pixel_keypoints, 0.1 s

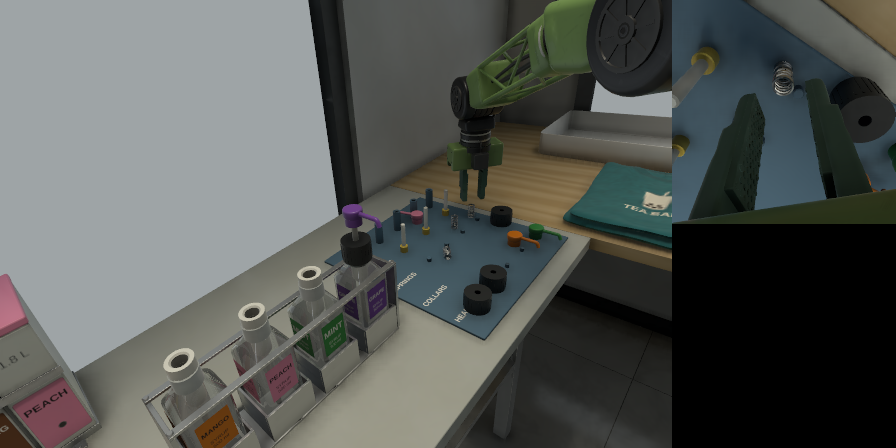R 326 -60 944, 12 86 49, 99 -13 -2, 30. Base. Camera 500, -13 -86 -49

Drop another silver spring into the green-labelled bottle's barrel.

R635405514624476513643472513 B500500500
